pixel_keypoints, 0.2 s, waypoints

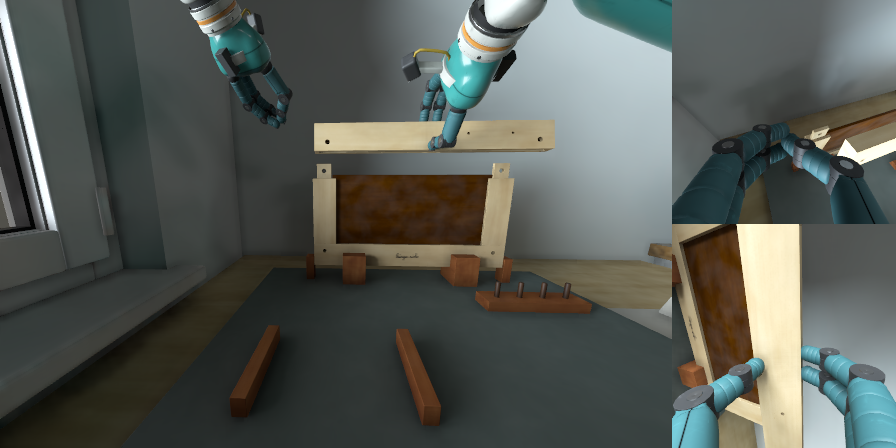R 170 -167 392, 4 24 97, 1 -97 24, 35, tips 0 -29 145, 12 24 146, -12 24 146. L -113 -208 433, 28 46 84, 92 11 -37, 0, tips 0 6 145, 12 -3 146, -12 -3 146. Base. Head -29 10. Camera 235, 0 -98 -18

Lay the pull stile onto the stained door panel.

R618287580587371576587341552t500517494i500489497m500490497 L401235500t500500499i500500499m500500499
